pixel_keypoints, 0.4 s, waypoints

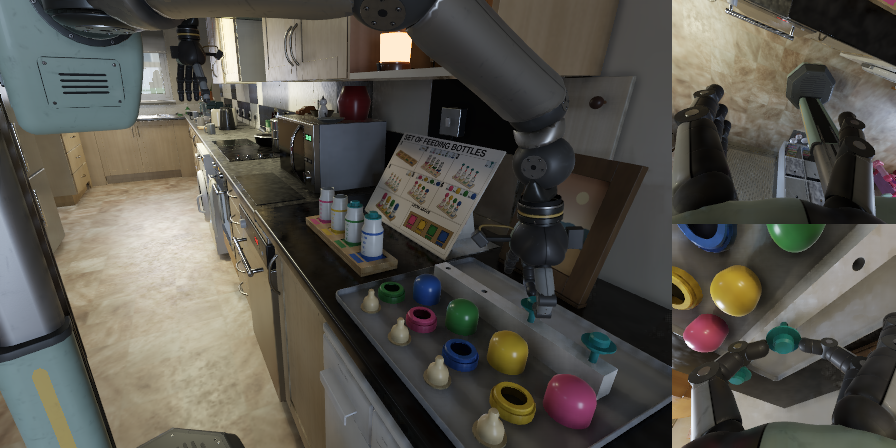R 325 130 574, 14 94 32, 27 -35 90, 31, tips 0 -25 129, 23 102 129, 0 23 131, -23 103 129. L -410 -376 1036, 0 93 37, 63 29 -72, 126, tips 0 76 145, 23 -74 147, 0 -74 147, -23 -74 147. Base. Camera 1331, 0 -93 -37

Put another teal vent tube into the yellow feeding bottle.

R701516499700627511695608489t500506500i500500501m500492500r500499500 L355242500 B500500500
